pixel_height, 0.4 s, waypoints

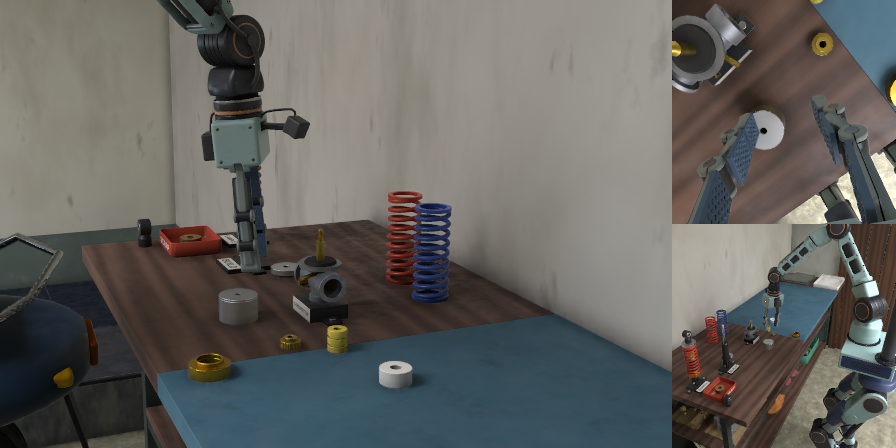R -110 325 1193, 9 100 1, -7 1 -100, 57. Base. Camera 441, 0 24 97, 100 -1 0

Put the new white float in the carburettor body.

R327277109500504505500 B500500500
